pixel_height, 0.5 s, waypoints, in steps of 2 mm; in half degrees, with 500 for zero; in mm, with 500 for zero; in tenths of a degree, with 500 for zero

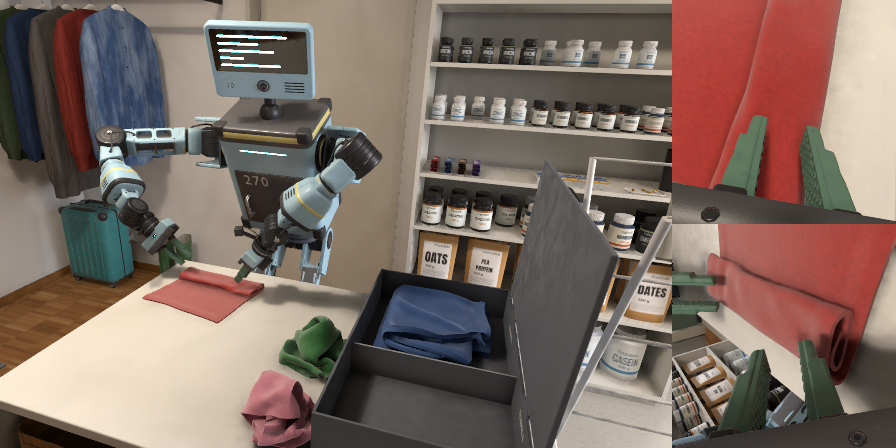R -456 591 1254, 76 63 -18, -64 76 -4, 23. L -263 617 1191, -54 82 21, 35 -1 94, 27. Base. Camera 1467, 1 35 94, 100 -4 0

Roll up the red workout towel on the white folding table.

R187255440475484514518 L242271432501502500569 B500500500
